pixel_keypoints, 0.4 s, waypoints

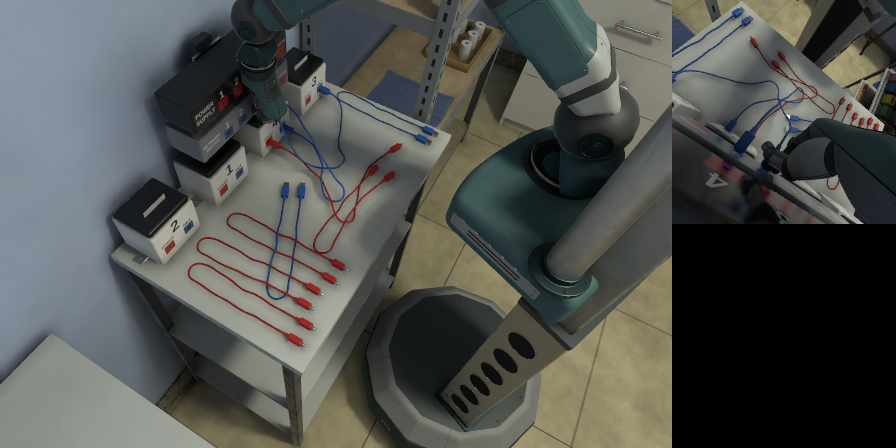R -168 -226 963, -55 11 83, 57 77 28, 0, tips 49 56 111, 21 46 121, 5 40 64. Base. Camera 841, 5 -56 -82

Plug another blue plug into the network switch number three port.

R445304500415328500421340500t487498505i500500499m500500500 B500500500
